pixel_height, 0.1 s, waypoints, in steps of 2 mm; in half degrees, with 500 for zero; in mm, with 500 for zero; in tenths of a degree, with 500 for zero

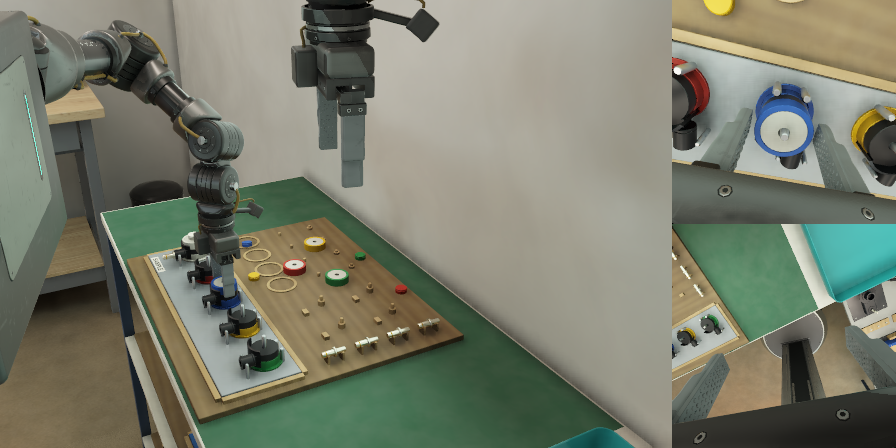R 0 231 673, 0 100 0, 21 0 -98, 110. L -229 654 1148, 1 100 -1, 44 -1 -90, 59. Base. Camera 1539, -1 42 91, 100 1 0

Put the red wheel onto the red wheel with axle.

R338154654 L222278446501500500500 B500500500
